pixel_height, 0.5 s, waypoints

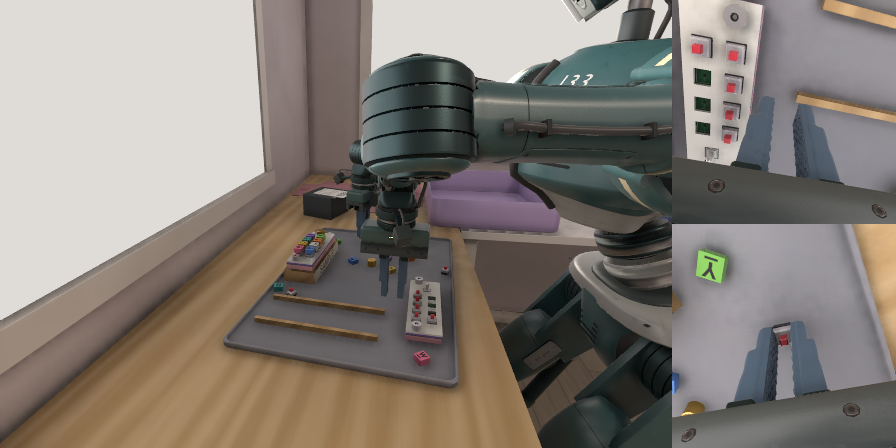R 71 352 941, 0 100 0, 48 0 88, 13. L 99 330 588, 0 100 -1, -96 0 27, 17. Base. Camera 390, 0 33 94, 100 0 0

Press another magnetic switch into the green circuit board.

R390250056500484499487 L304276052501516499506 B500500500
